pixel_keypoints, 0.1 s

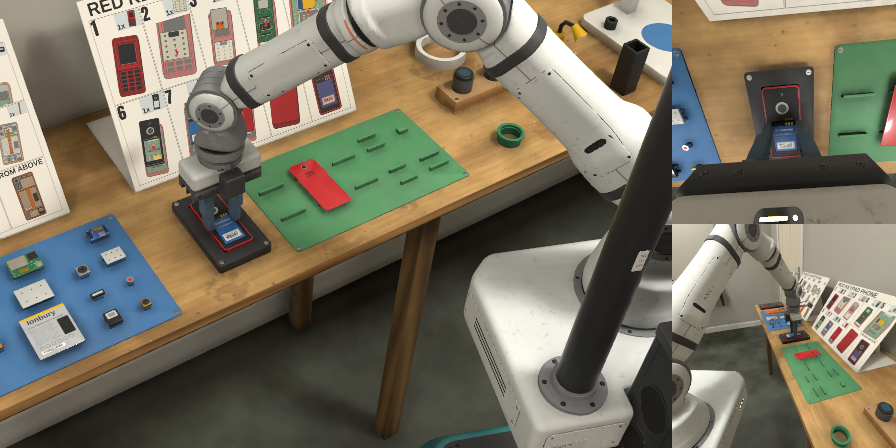R -172 -12 1467, -6 70 71, 83 -37 43, 33. Camera 1886, 6 -70 -72

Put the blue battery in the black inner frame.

R384398500372496500400479499
